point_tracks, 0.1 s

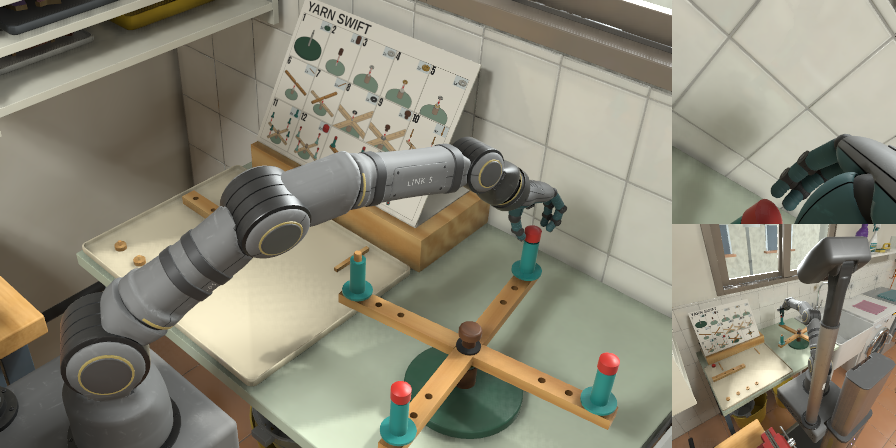R 304 6 1298, 16 73 67, 88 -41 23, 32, tips 13 17 104, 18 62 105, 3 61 105. Base. Camera 991, 0 -79 -61
0: (532.5, 166.9, 1.218)
1: (519.0, 234.3, 1.292)
2: (547.2, 220.2, 1.304)
3: (0.013, 0.017, 0.104)
4: (0.018, 0.062, 0.105)
5: (0.003, 0.061, 0.105)
base: (0.000, 0.000, 0.000)

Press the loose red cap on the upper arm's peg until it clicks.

0: (530.4, 158.6, 1.209)
1: (525.1, 223.3, 1.287)
2: (541.2, 214.9, 1.293)
3: (0.012, 0.029, 0.104)
4: (0.018, 0.050, 0.105)
5: (0.003, 0.049, 0.105)
